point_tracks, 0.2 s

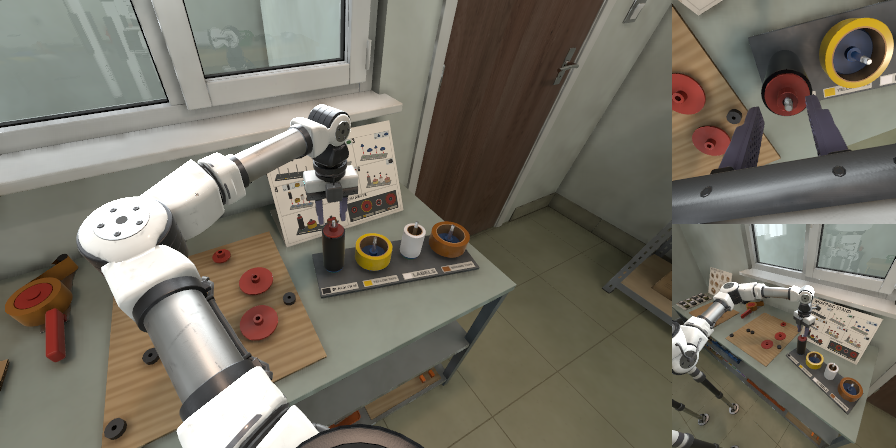R -10 -18 701, 1 74 68, 98 -15 15, 42. Base. Camera 658, 0 -74 -67
0: (329.4, 172.4, 0.620)
1: (317.9, 217.6, 0.696)
2: (343.4, 213.7, 0.705)
base: (0.000, 0.000, 0.000)

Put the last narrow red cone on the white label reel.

0: (317.8, 167.1, 0.614)
1: (307.5, 213.4, 0.690)
2: (333.2, 209.1, 0.701)
